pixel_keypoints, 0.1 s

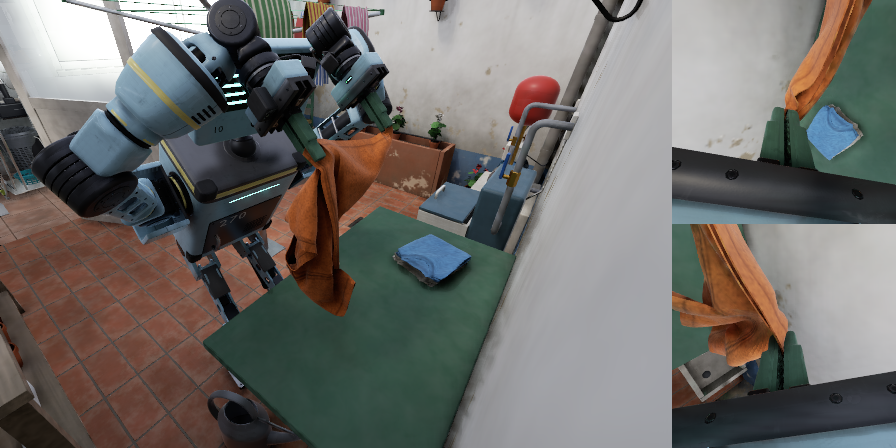R -33 -105 454, 55 84 4, 59 -35 -73, 3. L 98 -204 609, 54 84 3, -58 35 74, 3. Base. Camera 1409, 3 -84 -55

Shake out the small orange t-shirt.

R442366576479462570485456579 L516329553542405555551395549 B500500500
